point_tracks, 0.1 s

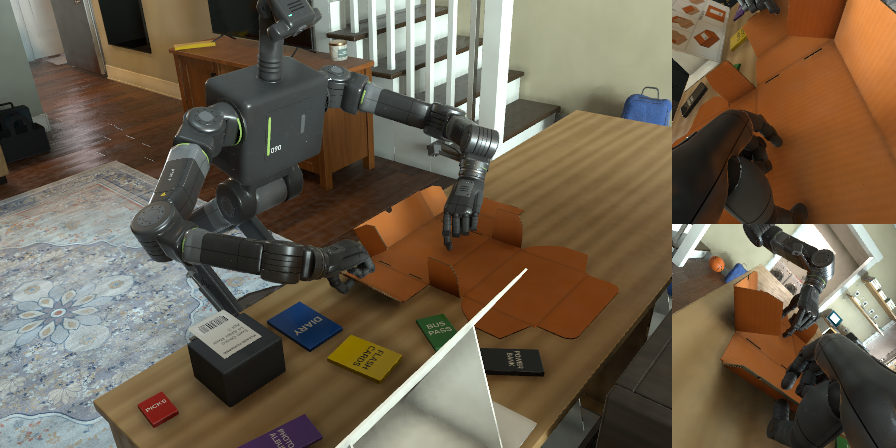R 45 113 1232, 44 65 62, 61 -72 32, 5, tips 17 31 107, 18 57 108, 6 43 74, -10 40 66, -21 39 60. L 274 30 1402, 8 87 48, 49 -45 75, 46, tips 14 -6 121, 15 -90 122, 6 -44 74, -10 -40 66, -22 -39 59. Base. Camera 728, -6 -88 -48
0: (331.2, 241.6, 1.157)
1: (353.9, 283.7, 1.228)
2: (361.2, 274.6, 1.236)
3: (0.017, 0.031, 0.107)
4: (0.018, 0.057, 0.108)
5: (0.006, 0.043, 0.074)
6: (-0.010, 0.040, 0.066)
7: (-0.021, 0.039, 0.060)
10: (455.7, 188.8, 1.344)
11: (459.6, 229.3, 1.426)
12: (449.8, 242.9, 1.377)
13: (0.014, -0.006, 0.121)
14: (0.015, -0.090, 0.122)
15: (0.006, -0.044, 0.074)
16: (-0.010, -0.040, 0.066)
17: (-0.022, -0.039, 0.059)
base: (0.000, 0.000, 0.000)

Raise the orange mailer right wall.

0: (333.8, 237.3, 1.159)
1: (356.1, 279.9, 1.228)
2: (362.1, 272.6, 1.235)
3: (0.018, 0.033, 0.107)
4: (0.019, 0.051, 0.108)
10: (455.1, 194.5, 1.350)
11: (458.3, 234.4, 1.431)
12: (450.7, 245.7, 1.394)
14: (0.017, -0.081, 0.124)
15: (0.005, -0.044, 0.074)
16: (-0.010, -0.041, 0.066)
